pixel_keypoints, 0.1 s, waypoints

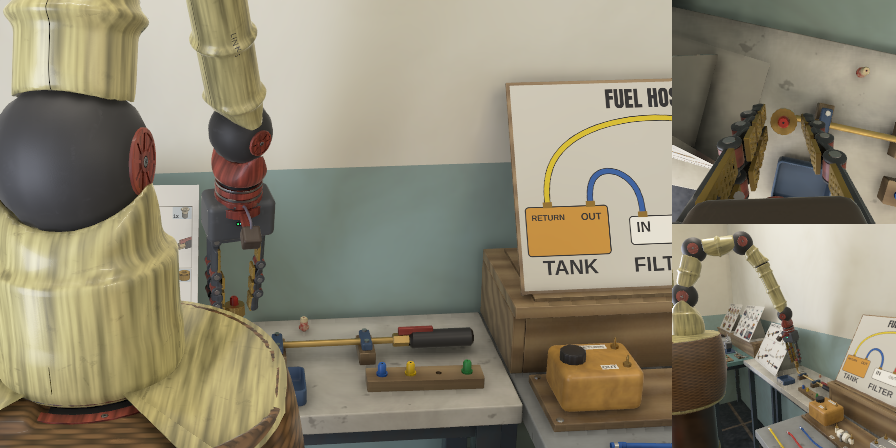R -144 106 1504, -8 81 58, 94 -12 30, 38. Camera 748, -1 -93 -36

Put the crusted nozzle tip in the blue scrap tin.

R403482496385587497416581495
